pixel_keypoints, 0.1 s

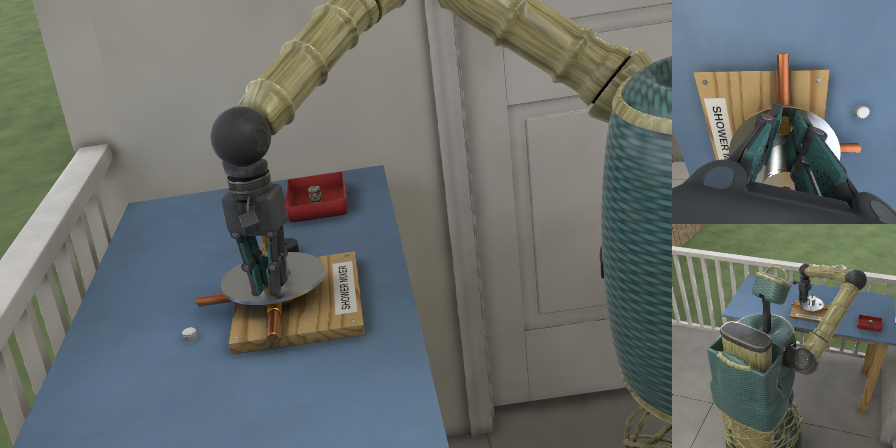R -104 84 1411, 14 91 39, -95 2 31, 16. Base. Camera 702, -15 -91 -39

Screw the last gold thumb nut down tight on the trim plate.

R418472500438579501426579498 B500500500
